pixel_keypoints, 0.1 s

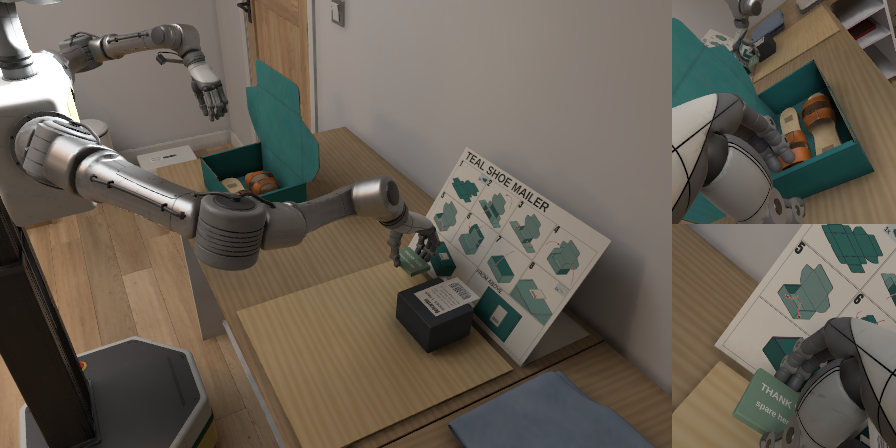R 168 73 1250, 0 82 57, 87 -29 40, 50, tips 13 16 134, 25 83 136, 7 83 135, -11 82 132. L -379 -330 1628, 6 85 52, -66 -35 66, 35, tips 14 -25 134, 25 -76 135, 6 -77 135, -11 -77 131. Base. Camera 857, 0 -82 -57

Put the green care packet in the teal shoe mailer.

R576479499562550501582539497t500512499i499494499m500497499r500497499 L366275500368331502379338498t500500500m500501500 B500500500
